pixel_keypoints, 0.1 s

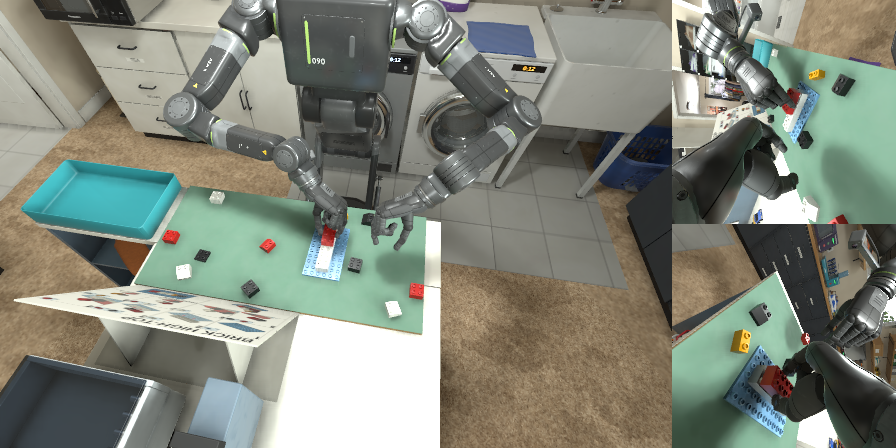R -17 21 872, -10 89 44, 98 17 -12, 15, tips 14 26 124, 16 67 126, 6 45 62, -10 43 56, -22 41 50. L 120 43 791, -16 92 37, 96 24 -18, 21, tips 15 -22 124, 15 -72 125, 7 -44 74, -10 -40 66, -22 -39 59. Base. Camera 781, -1 -58 -81

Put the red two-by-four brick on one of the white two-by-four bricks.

R497447502489510501496512503t503516496i502483495m500500500r500500500l500500500 L561454500t500501500i500500500m500500500r500500500l501500499 B500500500
